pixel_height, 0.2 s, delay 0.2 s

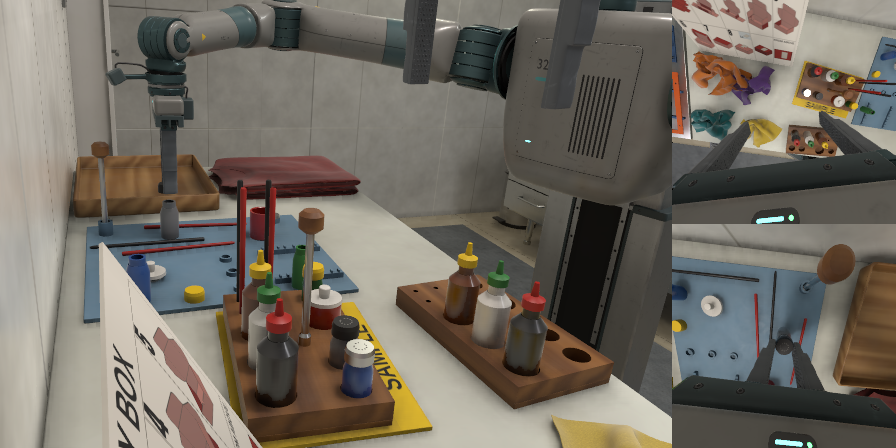R -290 315 1046, 0 100 0, -32 0 95, 32. L 118 40 478, 0 100 0, -63 0 78, 128. Base. Camera 429, 2 34 94, 100 -7 0

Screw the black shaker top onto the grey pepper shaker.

R170196088500500500470 L479079388500500500500 B500500500
